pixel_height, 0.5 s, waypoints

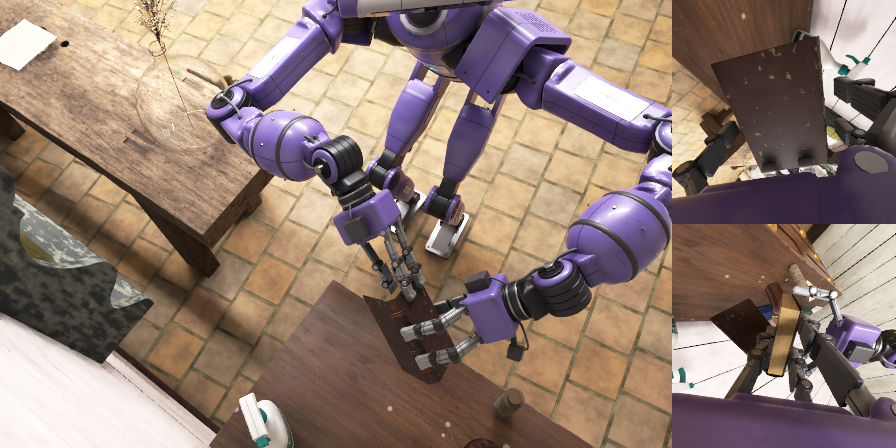R 38 941 359, 42 54 -73, 83 -56 6, 25. L 71 979 291, -82 56 -7, -38 -63 -68, 128. Camera 1210, -7 89 46, 100 8 0

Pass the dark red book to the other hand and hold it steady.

R398281272494490506490 L440323247501501500500
